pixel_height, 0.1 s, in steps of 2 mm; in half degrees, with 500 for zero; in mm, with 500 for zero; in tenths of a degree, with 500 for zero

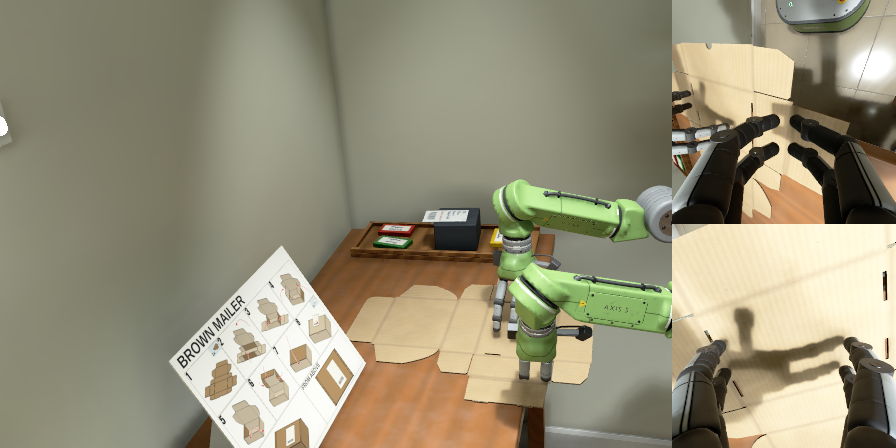R 299 832 1424, 0 100 -1, -58 0 -82, 126, tips 18 -73 147, 18 75 146, -18 74 147, -18 -73 147. L 275 809 1189, 8 87 49, -22 49 -84, 10, tips 19 13 147, 18 -13 147, -18 -13 146, -18 13 147. Base. Camera 1638, -4 38 92, 99 12 0

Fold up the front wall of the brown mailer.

R511311402500500500500t500499500i500500500m500499500r500500500 L543363415518497496499t500500500i500500500m500500500r500501501 B500500500
